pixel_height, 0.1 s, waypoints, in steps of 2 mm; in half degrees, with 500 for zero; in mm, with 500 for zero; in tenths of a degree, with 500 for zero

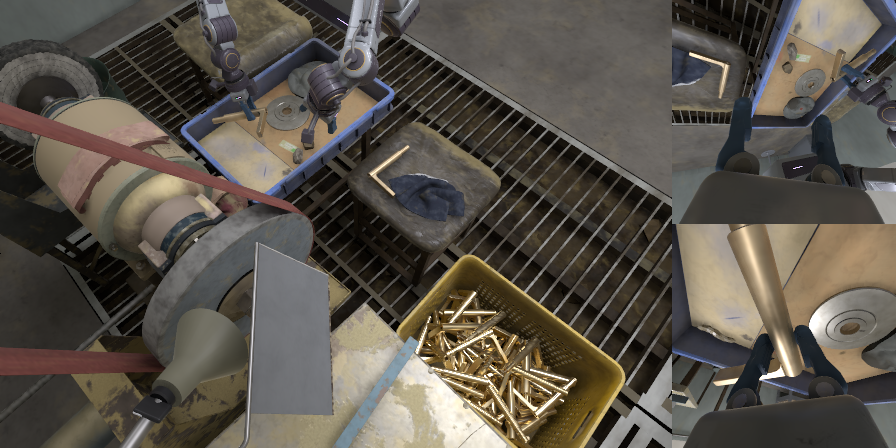R -299 938 874, 19 96 -20, 2 20 98, 24. L -75 739 666, -18 91 37, -77 -36 52, 67. Base. Camera 1545, -4 89 46, 100 5 0

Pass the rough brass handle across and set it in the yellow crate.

R250099328469501470476 L302107398536485515497 B500501500
